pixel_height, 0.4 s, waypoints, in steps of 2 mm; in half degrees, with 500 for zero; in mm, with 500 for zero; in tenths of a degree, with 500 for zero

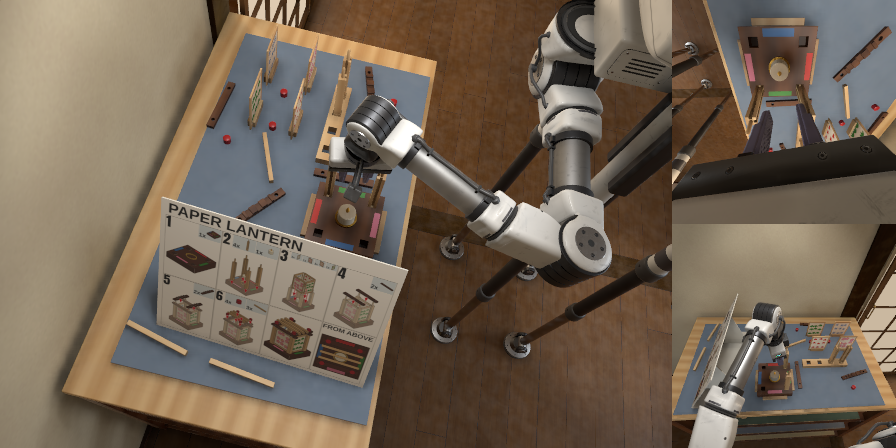R 117 857 519, 0 98 18, -100 0 0, 34. Base. Camera 1852, 9 90 43, 100 -10 0

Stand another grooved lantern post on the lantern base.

R348096512488506500501
